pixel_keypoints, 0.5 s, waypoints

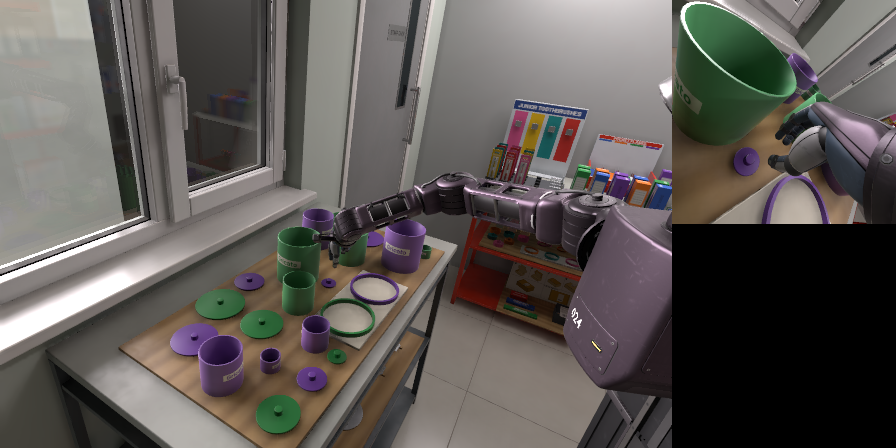R -5 104 1115, -9 86 50, -10 -51 86, 22, tips 13 22 104, 20 56 105, 5 57 105, -8 34 55, -18 33 50. Base. Camera 667, 9 -90 -43

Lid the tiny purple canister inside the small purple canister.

R496509502493570499492554506t500499499i500499500m500499500r500500500l500500500 B500500500
